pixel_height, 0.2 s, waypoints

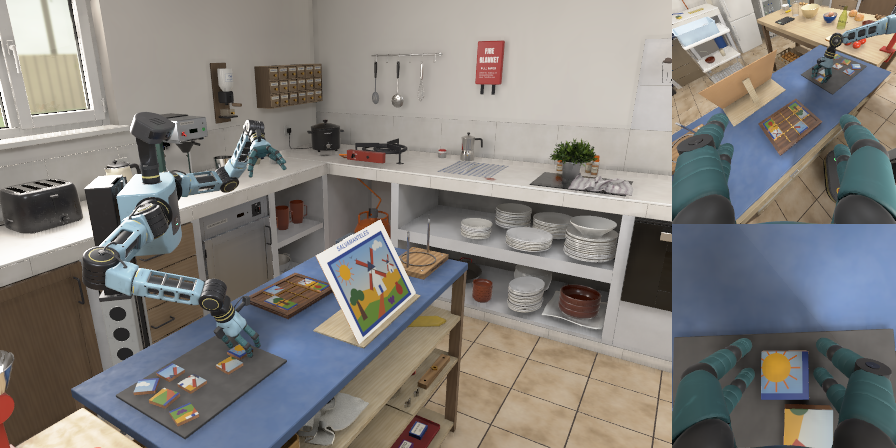R -296 818 1296, 24 91 33, 80 0 -60, 66, tips 19 -41 131, 19 41 131, -19 42 131, -19 -42 131. L -275 412 1885, 30 57 -76, -95 13 -27, 112, tips 19 66 131, 19 -66 131, -19 -66 131, -19 66 131. Base. Camera 848, -1 32 95, 100 2 0

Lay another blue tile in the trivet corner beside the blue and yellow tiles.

R243343029500500500478t500512500i500488500m500488500r500512500 L266167436500500500500 B500500500
